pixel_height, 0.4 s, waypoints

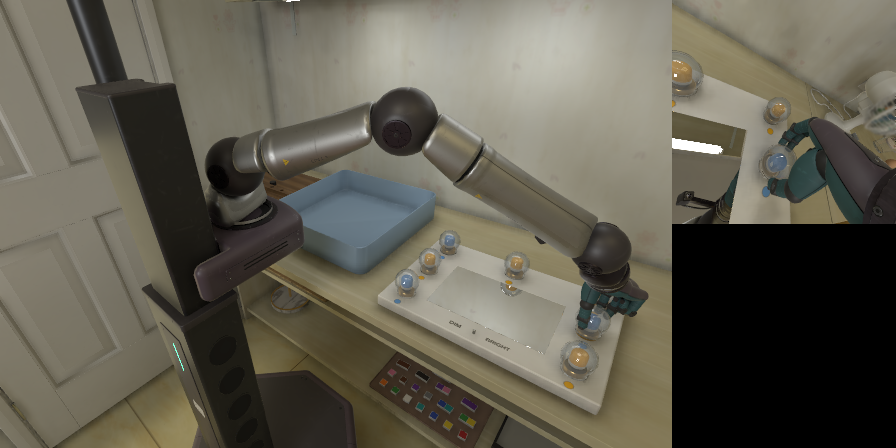R 474 527 517, 0 100 0, 89 0 46, 48, tips 15 14 124, 23 77 125, 6 77 125, -10 43 56, -22 41 51. Base. Camera 606, -3 49 87, 100 5 0

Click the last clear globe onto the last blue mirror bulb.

R590321064500499500484t503543486i498478495m499480494r500500500l501499501 B500501500
